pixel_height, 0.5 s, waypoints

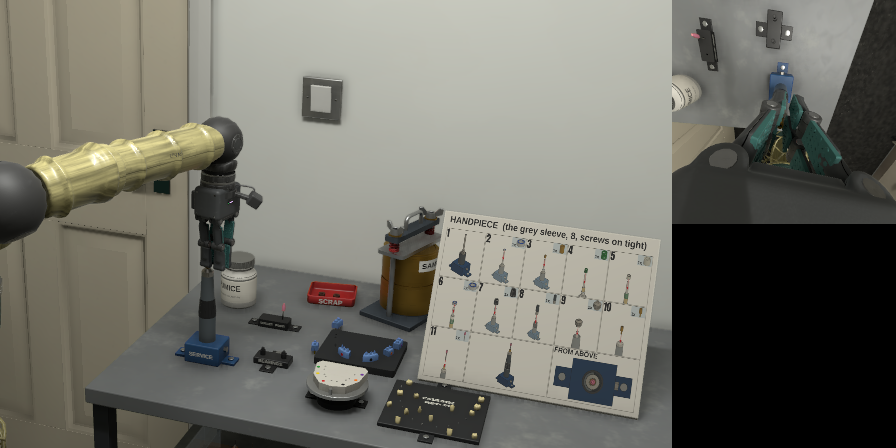R -194 678 1666, -2 100 -2, -43 -2 -90, 8. Base. Camera 896, 2 34 94, 100 -5 0

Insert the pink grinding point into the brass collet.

R215258216500499500513 B500500500
